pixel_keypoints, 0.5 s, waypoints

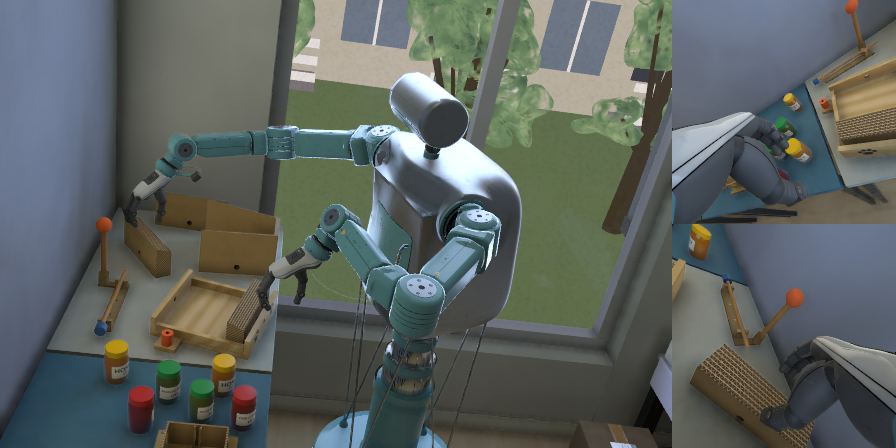R -517 -12 2091, -14 87 46, -79 18 -59, 56, tips 15 11 124, 21 82 125, 4 83 125. L -119 169 1685, -14 87 46, 92 -6 38, 55, tips 15 -12 124, 21 -82 125, 4 -82 125. Base. Camera 1941, 14 -87 -46

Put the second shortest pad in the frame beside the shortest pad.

R313456510325509511296519509t500500500i500500500m500500500 L452543500462610501428615499t500500500i500500500m500500500 B500500500
